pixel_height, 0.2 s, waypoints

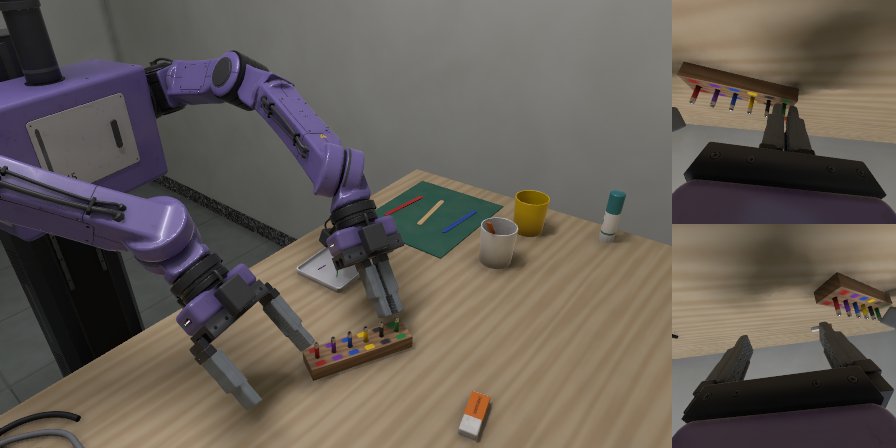R -91 451 429, 63 67 -39, 53 0 85, 94. L 53 472 556, 31 74 -60, 89 0 46, 9. Camera 521, -2 51 86, 100 5 0

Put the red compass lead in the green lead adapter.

R276365070 L382290066500501501531
